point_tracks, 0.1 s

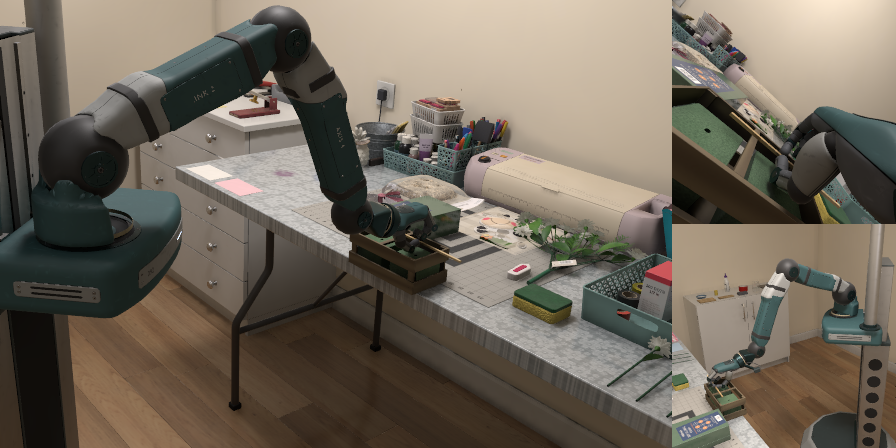R 176 41 1512, 38 68 63, 69 -66 30, 0, tips 18 37 106, 19 53 107, 7 43 73. Camera 655, 5 -93 -37
0: (402.2, 202.3, 1.437)
1: (418.1, 246.4, 1.509)
2: (424.5, 239.9, 1.515)
3: (0.018, 0.037, 0.106)
4: (0.019, 0.053, 0.107)
5: (0.007, 0.043, 0.073)

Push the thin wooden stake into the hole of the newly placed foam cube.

0: (402.3, 202.2, 1.437)
1: (418.1, 246.3, 1.509)
2: (424.5, 239.7, 1.515)
3: (0.018, 0.039, 0.105)
4: (0.019, 0.051, 0.106)
5: (0.007, 0.043, 0.071)
